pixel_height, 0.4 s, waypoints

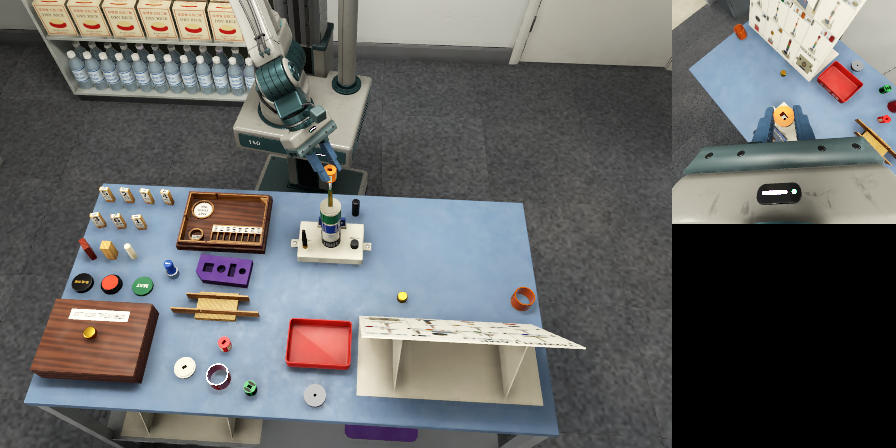R -14 914 716, 46 79 -41, -67 0 -75, 27. Base. Camera 1234, 0 84 54, 100 0 0

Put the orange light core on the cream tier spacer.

R329184271500499500473 B500500500
